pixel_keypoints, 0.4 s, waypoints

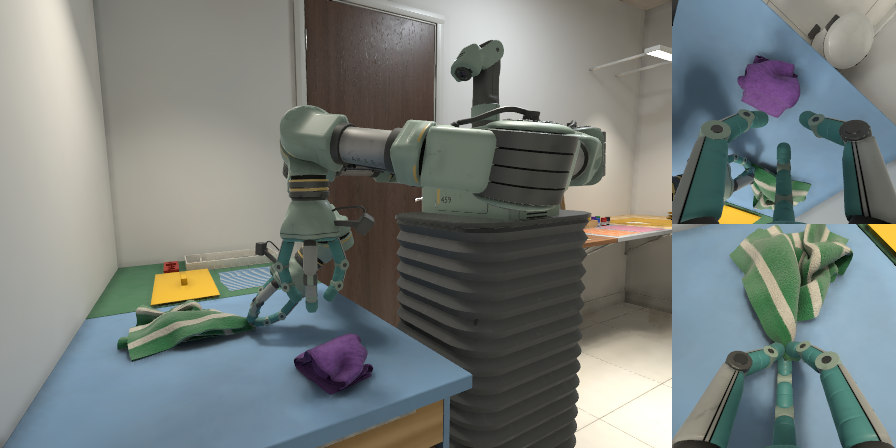R -170 194 720, -69 72 3, 30 24 92, 3, tips 0 -8 147, 9 6 148, -9 6 149. L -36 111 526, 2 99 11, 5 11 -99, 42, tips 0 29 147, 25 -15 146, -25 -15 146. Base. Camera 1104, -2 -99 -11

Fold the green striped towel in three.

R466552497427621481438618517t500525484i468481473m531481474 L473490500475617495476596504t500500500i500500500m500500500 B500500500
